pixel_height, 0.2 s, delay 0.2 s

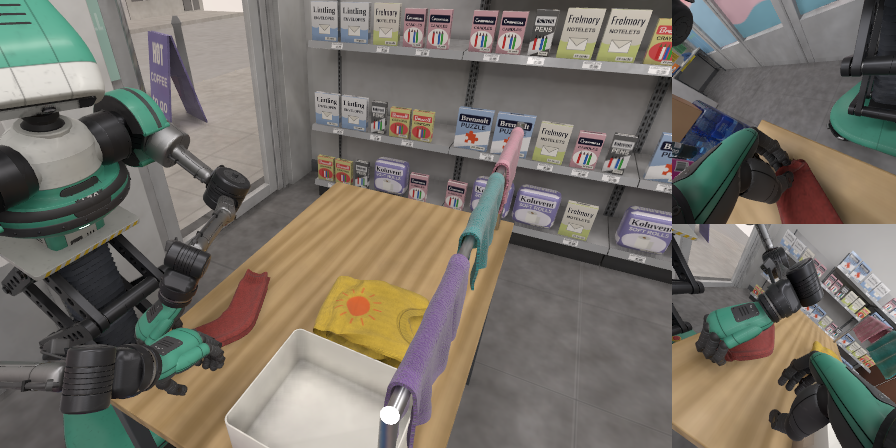R -250 569 420, 7 98 16, 38 -18 91, 35, tips 15 22 124, 21 72 125, 4 72 125, -13 72 121, -27 75 110. L -345 649 544, 13 99 8, 87 -15 48, 1, tips 16 -41 123, 21 -58 125, 4 -58 124, -13 -55 122, -28 -56 109. Base. Camera 666, -1 55 84, 100 2 0

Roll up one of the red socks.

R190373097500500500499t500500500i500500500m500499500r500499500l500500500 L170341031495500508499t501494498i500505499m500501500r500502500l500502500 B500500500
